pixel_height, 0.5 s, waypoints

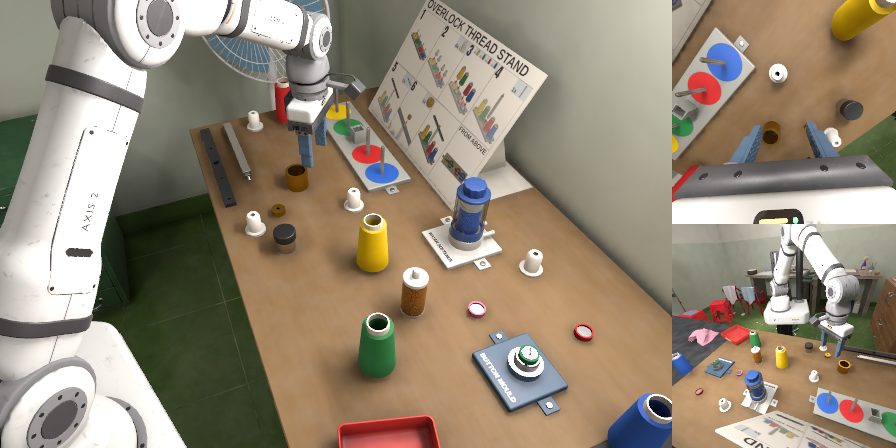R -62 571 803, 0 100 0, -32 0 -95, 62. Camera 701, -2 69 72, 100 4 0

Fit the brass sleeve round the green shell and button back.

R294153082500500501500
